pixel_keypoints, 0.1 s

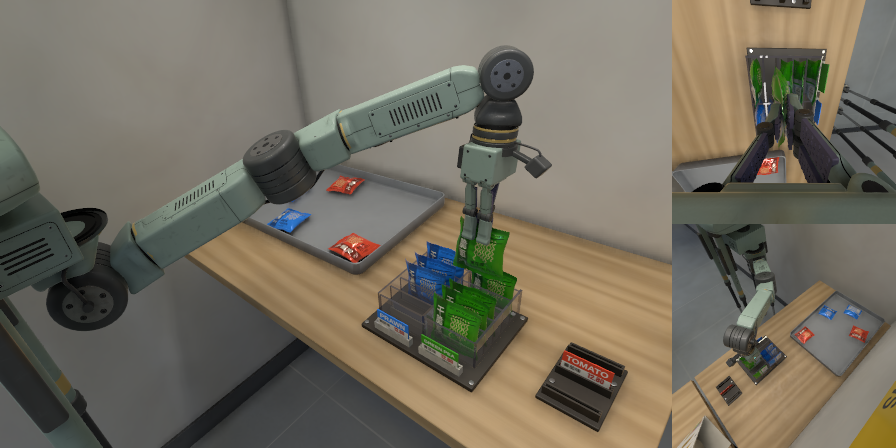R 236 10 712, 1 90 44, -70 32 -64, 6. Base. Camera 1438, -12 -84 -53

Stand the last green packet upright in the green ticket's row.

R658412507651511509643520505 B500500500
